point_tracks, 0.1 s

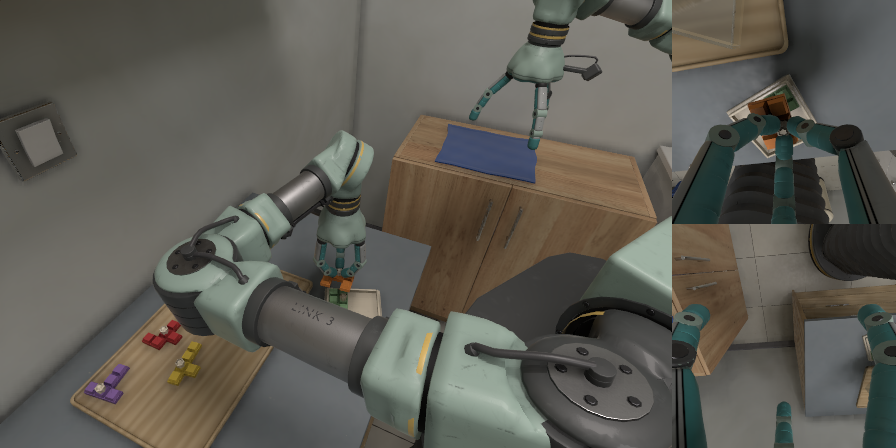R 360 -202 749, -3 77 64, -85 32 -42, 142, tips 0 -82 147, 71 41 147, -71 41 147. L 7 87 732, -3 78 62, 5 -62 78, 9, tips 0 12 146, 12 -6 146, -11 -6 147. Base. Camera 1453, 3 -77 -64
0: (537.2, 59.4, 0.672)
1: (539.8, 114.4, 0.783)
2: (487.4, 130.7, 0.715)
3: (0.000, -0.082, 0.147)
4: (0.071, 0.041, 0.147)
5: (-0.071, 0.041, 0.147)
10: (341.0, 219.0, 0.658)
11: (338.9, 262.0, 0.744)
12: (338.4, 272.6, 0.721)
13: (0.000, 0.012, 0.146)
14: (0.012, -0.006, 0.146)
15: (-0.011, -0.006, 0.147)
base: (0.000, 0.000, 0.000)

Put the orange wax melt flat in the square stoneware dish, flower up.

0: (537.4, 59.5, 0.673)
1: (539.8, 114.5, 0.783)
2: (487.4, 130.8, 0.715)
10: (366.5, 227.2, 0.673)
11: (360.8, 269.9, 0.756)
12: (363.3, 277.1, 0.741)
13: (0.000, 0.008, 0.144)
14: (0.005, -0.003, 0.143)
15: (-0.004, -0.002, 0.143)
